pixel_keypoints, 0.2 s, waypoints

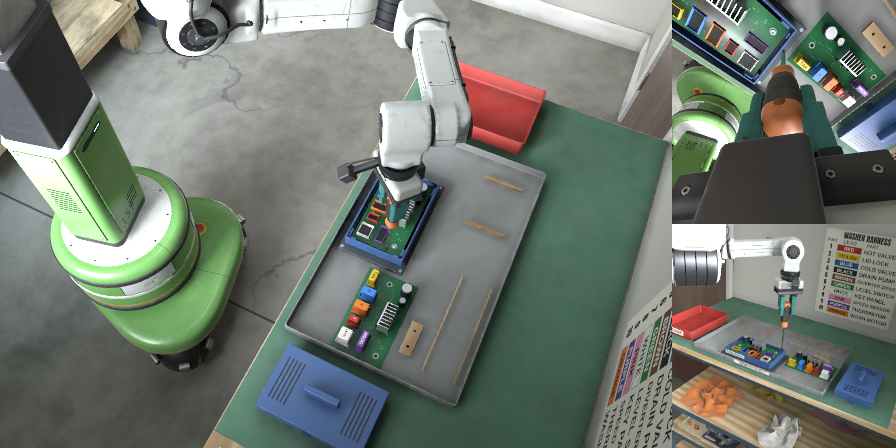R 102 -33 1138, 0 51 86, 40 79 -47, 31. Base. Camera 1187, -1 -51 -86

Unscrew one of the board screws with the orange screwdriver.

R561413500555463494556477506 B500500500
